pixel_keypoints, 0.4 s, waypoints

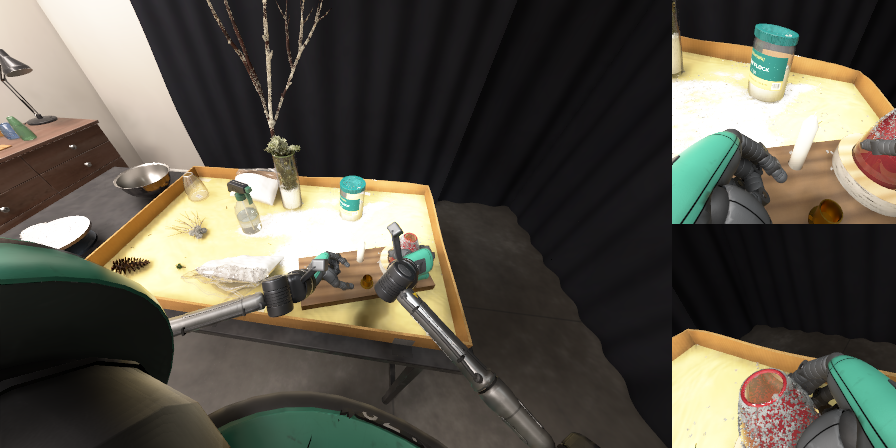R 199 78 642, -9 -7 99, 99 -9 8, 68, tips 16 5 124, 21 87 125, 4 90 125, -13 88 122, -28 84 109. L 31 135 601, 75 41 52, 12 69 -71, 33, tips 15 -13 124, 15 -80 126, 6 -44 75, -10 -40 66, -21 -39 60. Base. Head 20 44. Camera 592, 0 -72 -70

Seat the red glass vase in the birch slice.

R588553500555541501581537499t501521499i499489500m500493500r500496500 L478554508515591503512561512t500500500i500500500m500500500r500500500l500500500 B500500500
